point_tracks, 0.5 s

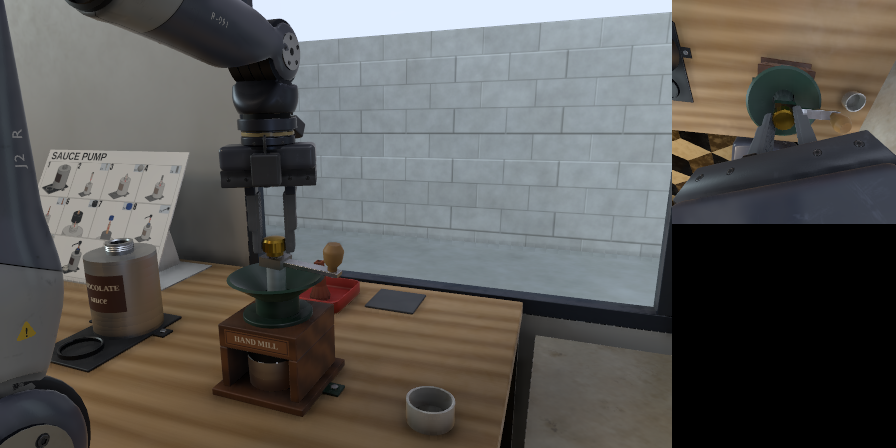R -77 22 621, 3 97 24, 100 -3 1, 28. Camera 1157, -2 -97 -23
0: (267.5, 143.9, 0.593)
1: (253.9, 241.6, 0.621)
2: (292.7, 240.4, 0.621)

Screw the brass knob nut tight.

0: (266.5, 144.3, 0.593)
1: (250.0, 240.8, 0.627)
2: (295.2, 241.7, 0.617)
